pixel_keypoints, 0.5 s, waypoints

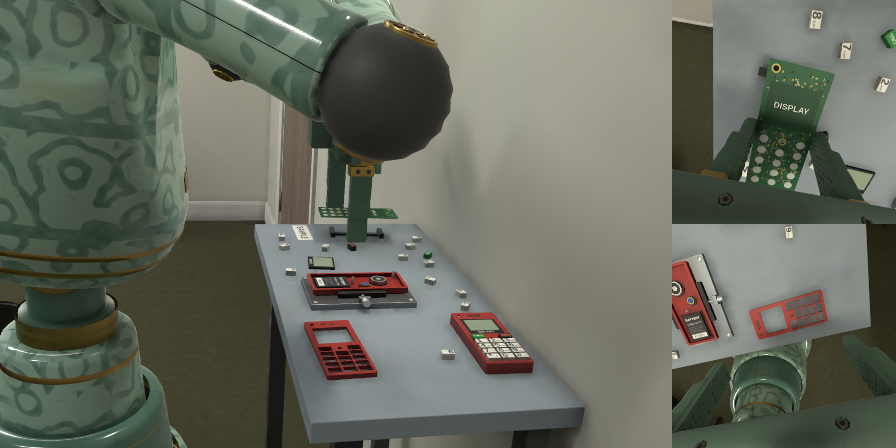R 11 -12 835, -6 95 32, 19 32 -93, 110. L 37 -28 1245, -6 95 31, 12 32 -94, 52. Base. Camera 1196, 6 -95 -31

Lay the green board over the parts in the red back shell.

R515325500 L528396358527527361518504364
